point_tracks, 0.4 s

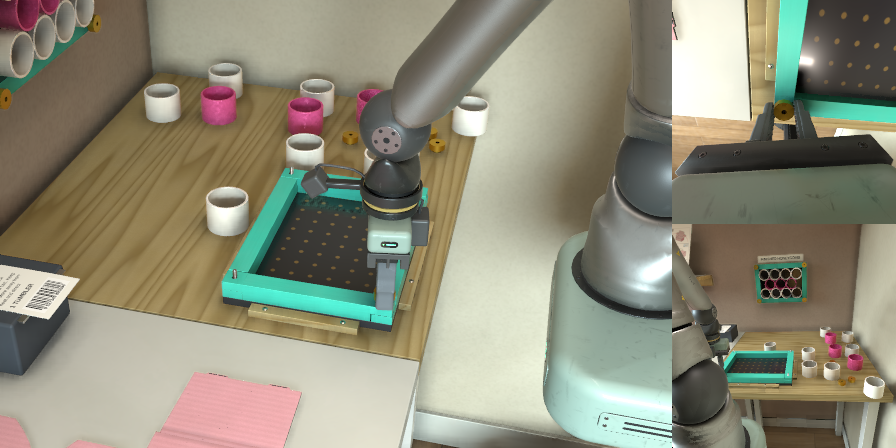R 59 80 1138, -2 83 55, 5 -55 83, 25. Camera 747, 3 -83 -55
0: (389.1, 205.6, 1.072)
1: (383.7, 301.6, 1.120)
2: (383.9, 278.5, 1.157)

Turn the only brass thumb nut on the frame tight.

0: (389.2, 205.5, 1.072)
1: (383.6, 304.1, 1.115)
2: (384.1, 276.0, 1.161)
